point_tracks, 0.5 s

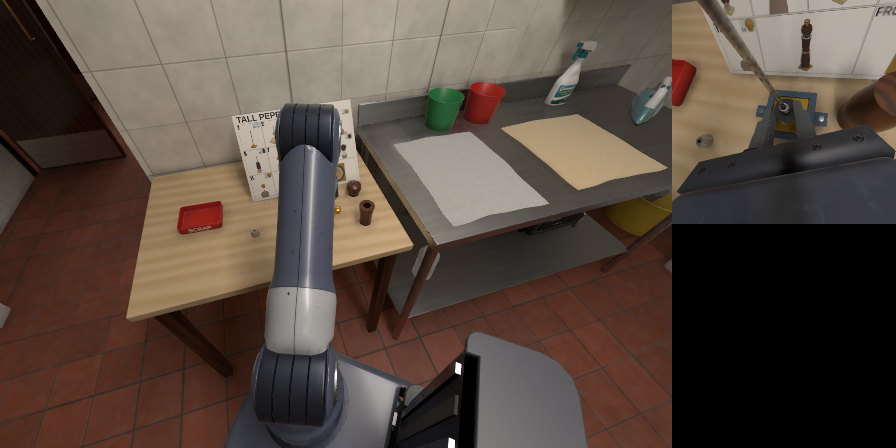R -130 -89 982, -45 5 89, 77 -48 42, 28. Camera 745, 0 -66 -75
0: (310.3, 192.2, 0.875)
1: (291.6, 200.4, 0.972)
2: (303.2, 194.3, 0.992)

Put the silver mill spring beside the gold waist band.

0: (308.0, 191.8, 0.888)
1: (289.7, 199.8, 0.985)
2: (301.2, 193.7, 1.005)
